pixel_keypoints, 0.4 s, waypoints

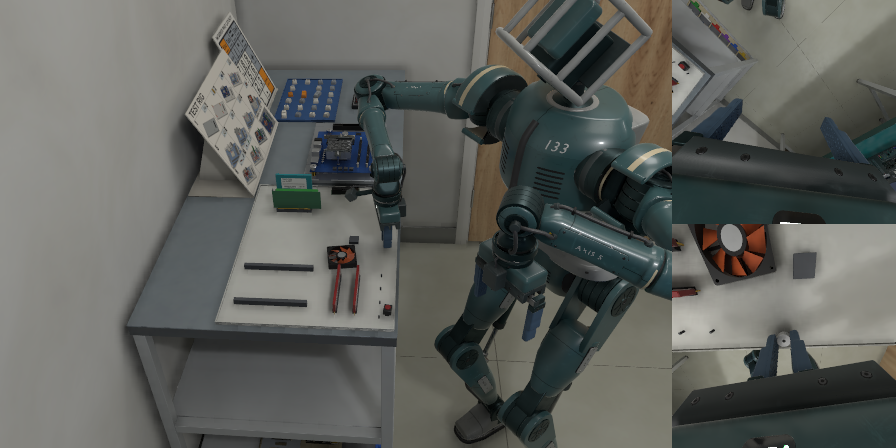R 125 39 1616, 4 79 61, -9 -61 79, 18. L 283 145 1098, 4 79 62, 50 52 -70, 110. Base. Camera 1916, -4 -79 -62

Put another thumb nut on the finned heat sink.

R539406498541470503538464494 L675547500 B500500500
